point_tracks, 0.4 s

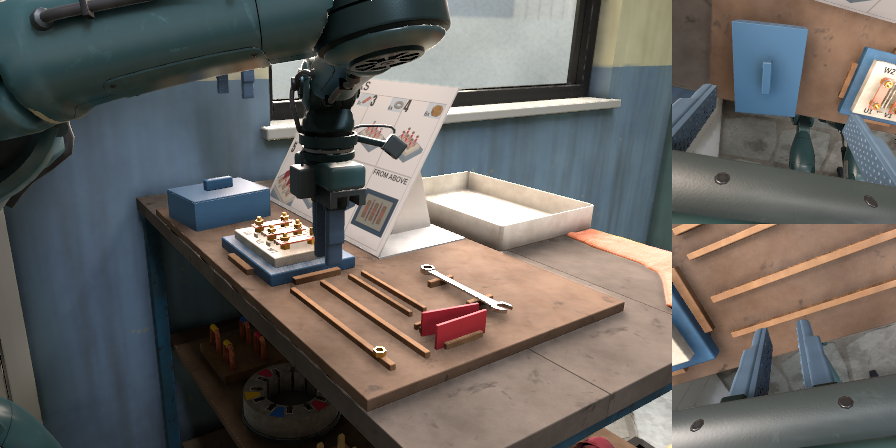R -10 35 726, -1 95 31, 43 28 -86, 23. L -191 -254 1071, 0 95 31, 53 26 -81, 110. Base. Camera 355, 0 -95 -31
0: (327.3, 157.4, 0.689)
1: (320.2, 244.7, 0.744)
2: (334.3, 255.6, 0.708)
10: (230.4, 20.7, 1.034)
11: (247.8, 90.8, 1.019)
12: (221.1, 85.9, 1.124)
base: (0.000, 0.000, 0.000)

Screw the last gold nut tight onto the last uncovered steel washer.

0: (364.3, 178.4, 0.610)
1: (349.2, 275.9, 0.661)
2: (375.3, 287.5, 0.631)
10: (230.4, 20.6, 1.034)
11: (247.8, 90.8, 1.019)
12: (221.1, 85.8, 1.124)
